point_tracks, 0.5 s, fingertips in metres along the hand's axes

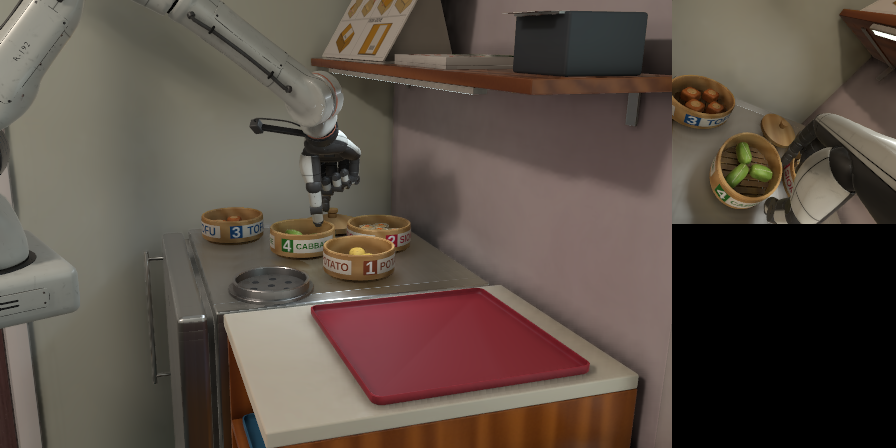R -30 -30 1418, 3 93 36, 17 -36 92, 37, tips 21 26 177, 21 107 178, 9 62 106, -14 57 94, -31 55 85. Base. Camera 440, 0 -97 -26
0: (318.5, 152.6, 1.374)
1: (318.0, 213.4, 1.392)
2: (323.2, 203.9, 1.444)
3 thumb: (0.021, 0.026, 0.177)
4 index: (0.021, 0.107, 0.178)
5 middle: (0.009, 0.062, 0.106)
6 ring: (-0.014, 0.057, 0.094)
7 little: (-0.031, 0.055, 0.085)
base: (0.000, 0.000, 0.000)

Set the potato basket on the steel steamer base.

0: (318.4, 152.5, 1.375)
1: (314.5, 219.5, 1.359)
2: (326.1, 198.5, 1.476)
3 thumb: (0.022, -0.009, 0.177)
4 index: (0.029, 0.145, 0.178)
5 middle: (0.006, 0.120, 0.175)
6 ring: (-0.014, 0.057, 0.093)
7 little: (-0.030, 0.055, 0.084)
